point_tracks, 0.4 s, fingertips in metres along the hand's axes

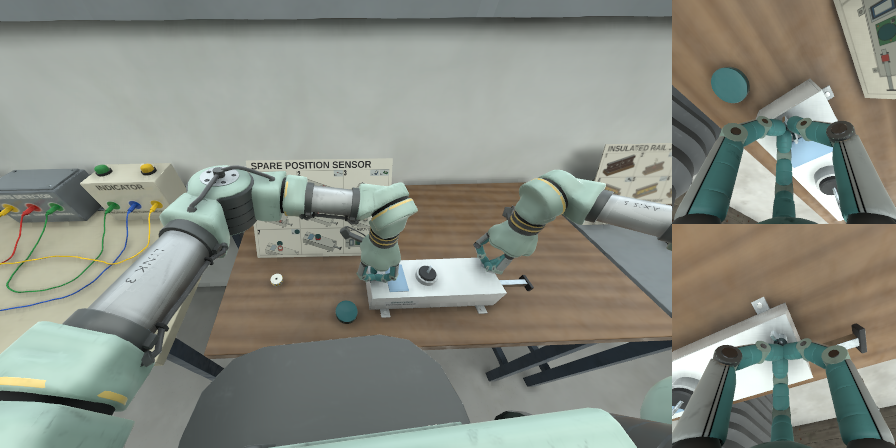R 410 109 600, 0 69 72, 63 56 -54, 0, tips 0 -8 139, 7 2 139, -7 -1 137. L 99 133 576, 0 69 72, 2 -72 69, 3, tips 0 13 144, 6 -4 141, -7 -4 142. Base. Head -6 46. Camera 598, 0 -69 -72
0: (513.8, 234.1, 0.513)
1: (484.4, 261.2, 0.605)
2: (491.9, 266.1, 0.594)
3 thumb: (0.000, -0.008, 0.139)
4 index: (0.007, 0.002, 0.139)
5 middle: (-0.007, -0.001, 0.137)
10: (380.0, 245.8, 0.489)
11: (373.0, 270.8, 0.584)
12: (373.8, 278.5, 0.568)
13 thumb: (0.000, 0.013, 0.144)
14 index: (0.006, -0.004, 0.141)
15 middle: (-0.007, -0.004, 0.142)
base: (0.000, 0.000, 0.000)
head: (-0.098, 0.799)

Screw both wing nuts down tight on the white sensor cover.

0: (512.7, 234.0, 0.513)
1: (479.1, 258.2, 0.612)
2: (495.6, 269.1, 0.588)
3 thumb: (0.000, -0.017, 0.146)
4 index: (0.021, 0.013, 0.149)
5 middle: (-0.017, 0.009, 0.146)
10: (379.1, 245.8, 0.492)
11: (373.0, 270.6, 0.586)
12: (372.5, 278.5, 0.570)
13 thumb: (0.000, 0.012, 0.144)
15 middle: (-0.008, -0.004, 0.142)
base: (0.000, 0.000, 0.001)
